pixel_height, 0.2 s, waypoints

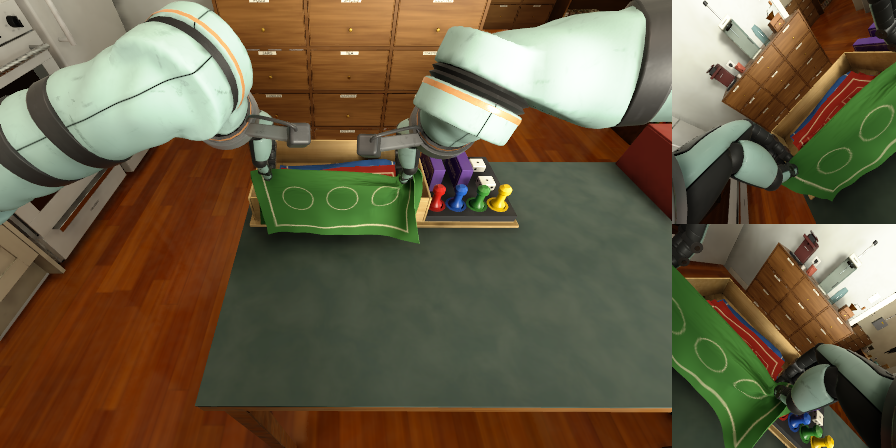R 92 275 329, 0 100 4, 1 -4 100, 0, tips 12 41 100, 15 51 105, 3 48 104. L -95 267 334, 0 100 4, 0 4 -100, 0, tips 13 -36 103, 17 -46 104, 4 -47 104. Base. Head 0 28. Camera 402, 0 75 66, 100 0 0

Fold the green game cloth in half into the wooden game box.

R400167126503500500500t505519488i501481491m501492496 L269159134503500500500t503474485i499518491m500509496 B500501500
